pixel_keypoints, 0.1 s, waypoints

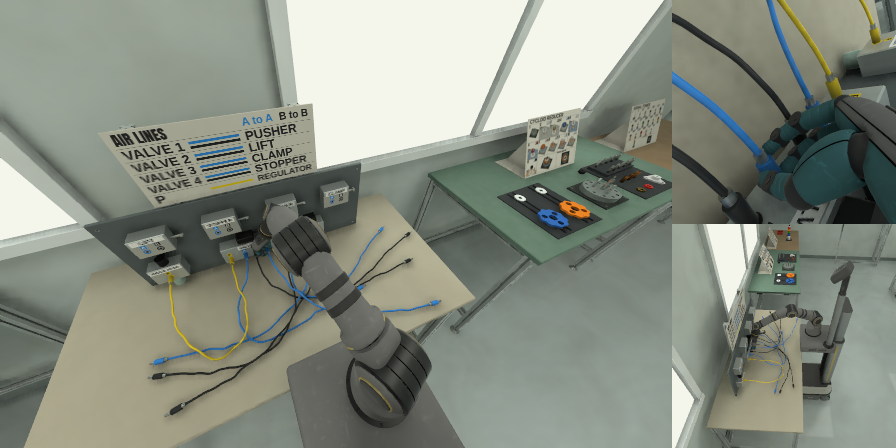R -259 97 846, 8 36 93, -89 44 -9, 10, tips 14 30 103, 24 53 106, 2 51 105. Base. Camera 758, 0 -70 -72

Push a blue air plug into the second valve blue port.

R418523502436533503426540502t500498500i500502500m500503500 B500501500
